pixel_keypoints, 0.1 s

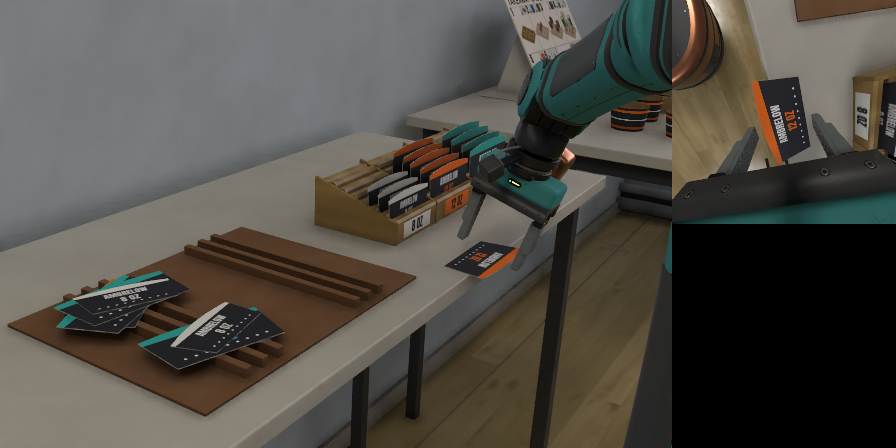R 214 29 1131, -28 83 48, -78 -49 39, 75. Camera 430, 2 -94 -34

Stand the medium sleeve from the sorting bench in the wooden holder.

R713439486685566502638501489
